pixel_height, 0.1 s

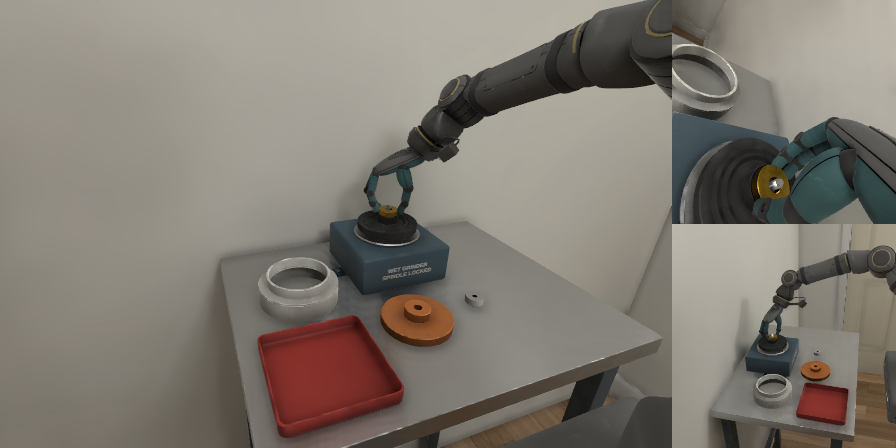R 99 251 642, 0 100 0, -94 0 33, 29, tips 13 16 104, 18 58 105, 4 59 105. Base. Camera 374, 1 41 91, 100 -2 0

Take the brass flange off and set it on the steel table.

R387206122500500500485t501514497i500489498m500494499 B500500500
